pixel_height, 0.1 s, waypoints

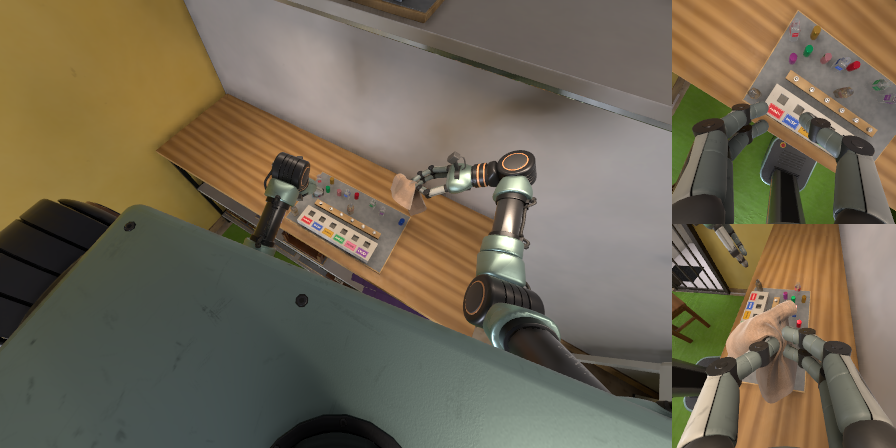R 244 576 410, -73 62 29, 37 0 93, 1, tips 0 -12 144, 12 5 146, -12 5 147. L -98 655 418, 2 95 33, 100 -1 -3, 34, tips 0 26 146, 12 -25 147, -12 -25 147. Base. Head 22 64. Camera 865, 0 90 43, 100 0 0

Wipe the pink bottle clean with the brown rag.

R417183288500499499500t500529483i500478488m500477486 L306194211499501500499t500500499i500500500m500500500 B500500320 E499500
